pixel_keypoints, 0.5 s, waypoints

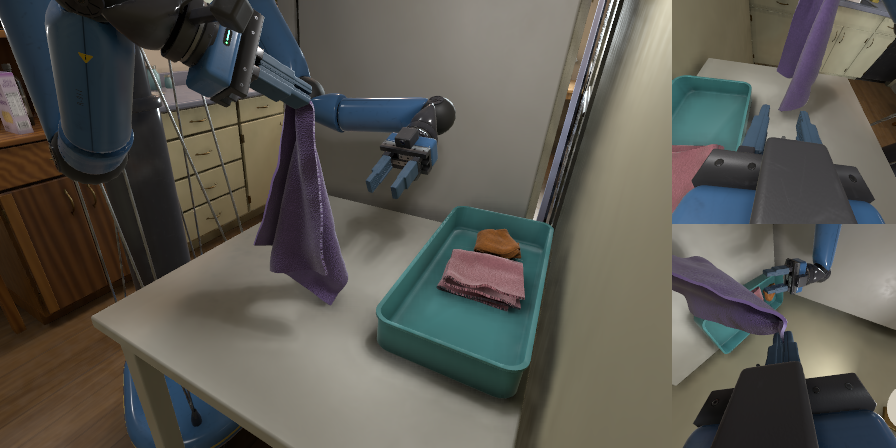R -48 -161 461, 71 23 66, 15 -97 18, 3. L 86 -68 665, -55 70 -47, -80 -27 53, 40. Base. Camera 1218, 0 -89 -45

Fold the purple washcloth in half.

R369225501460316501462296500 L577383501 B500500500
